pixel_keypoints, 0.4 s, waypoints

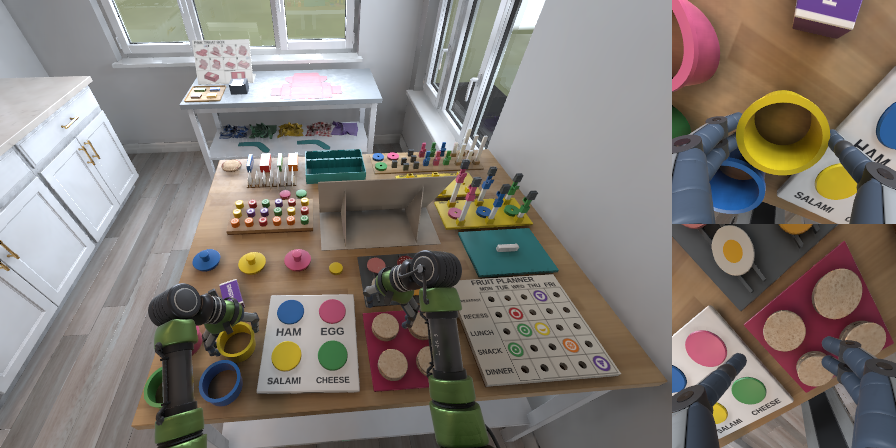R 133 223 795, 0 71 71, 88 34 -33, 83, tips 0 -51 146, 12 49 147, -12 49 147. L -261 297 812, 1 71 71, 86 -36 35, 86, tips 0 53 145, 12 -50 146, -12 -51 146. Base. Camera 1691, 0 -70 -71

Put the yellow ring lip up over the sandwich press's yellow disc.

R557589500532615502571643498t500500499i500501500m500501500 L386626474417650474381676479t500497500i500501500m500502501 B500500500
